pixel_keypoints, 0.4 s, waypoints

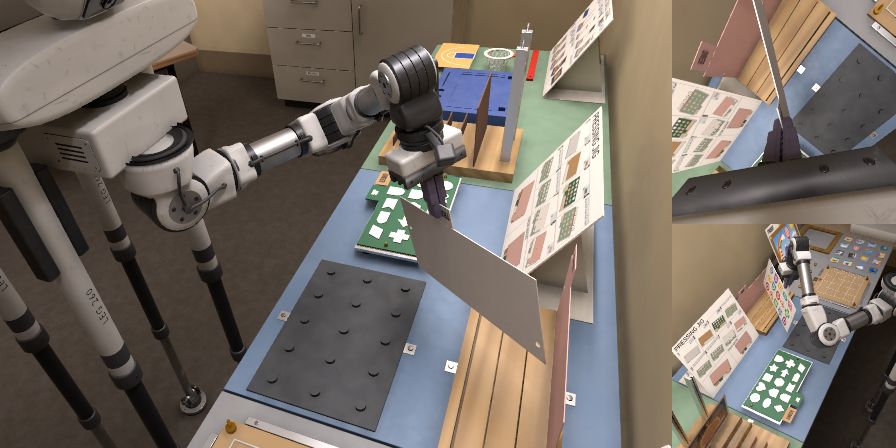R 163 -26 804, 30 79 53, -85 48 -24, 1. Base. Camera 786, -8 -77 -63

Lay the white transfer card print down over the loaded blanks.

R543341592573428575568436571 B500500500
